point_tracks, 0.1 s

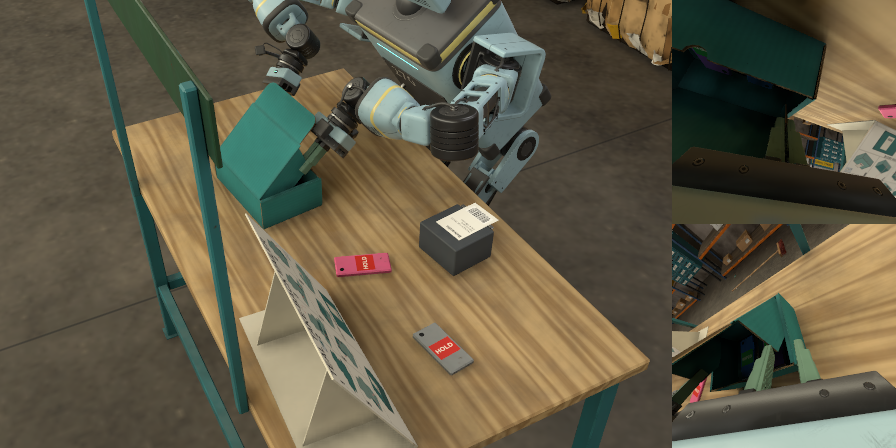R -182 -277 1960, -48 88 -4, -45 -21 87, 29. L -74 -131 1800, -64 76 7, 61 56 -56, 2. Base. Camera 1172, -3 -77 -64
0: (285.4, 71.1, 1.965)
1: (266.0, 113.6, 1.939)
2: (258.8, 111.9, 1.981)
10: (336.2, 125.8, 1.792)
11: (305.5, 168.4, 1.794)
12: (300.0, 163.5, 1.806)
base: (0.000, 0.000, 0.000)

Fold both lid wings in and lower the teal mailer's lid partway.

0: (271.4, 62.5, 1.972)
1: (263.1, 106.6, 1.938)
2: (258.0, 109.5, 1.985)
10: (336.2, 126.1, 1.792)
11: (305.4, 168.6, 1.795)
12: (300.3, 164.1, 1.806)
